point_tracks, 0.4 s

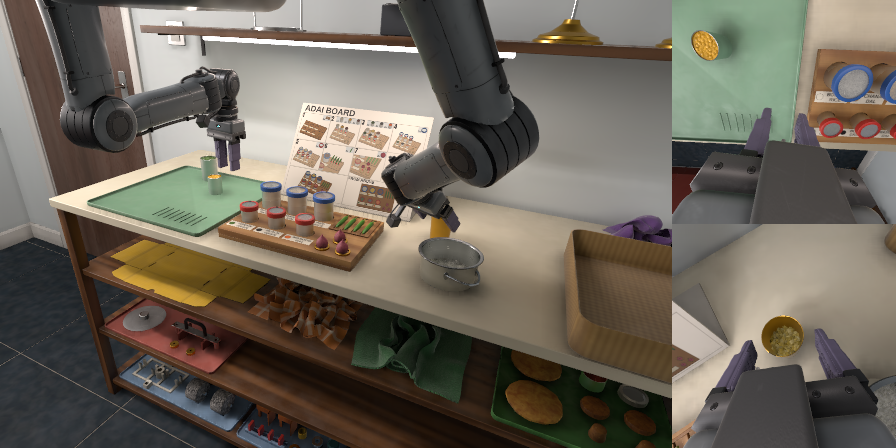R 256 -13 1028, 52 45 73, 65 35 -68, 84. L -291 -162 1117, -4 90 43, 84 26 -48, 36. Base. Camera 1289, 3 -90 -43
0: (419.9, 193.7, 0.941)
1: (421.3, 211.0, 1.063)
2: (455.3, 225.1, 0.992)
10: (224.2, 118.5, 1.065)
11: (235.2, 165.2, 1.104)
12: (220.5, 161.2, 1.130)
base: (0.000, 0.000, 0.000)

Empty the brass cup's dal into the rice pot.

0: (425.3, 201.6, 0.968)
1: (432.1, 220.2, 1.077)
2: (452.7, 228.9, 1.033)
10: (224.2, 118.5, 1.065)
11: (235.3, 165.2, 1.104)
12: (220.6, 161.2, 1.130)
